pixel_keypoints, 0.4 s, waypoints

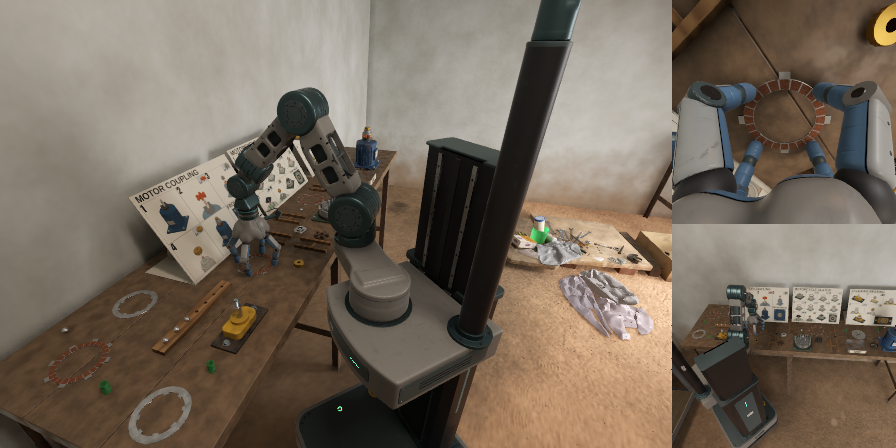R -259 116 1028, 1 87 49, -13 48 -87, 100, tips 0 -59 158, 60 0 157, 0 60 158, -59 0 158. Base. Camera 617, -1 -87 -49

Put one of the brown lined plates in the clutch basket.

R416485491428522485415548498t500515498i478500497m500478497r522500497 B500500500
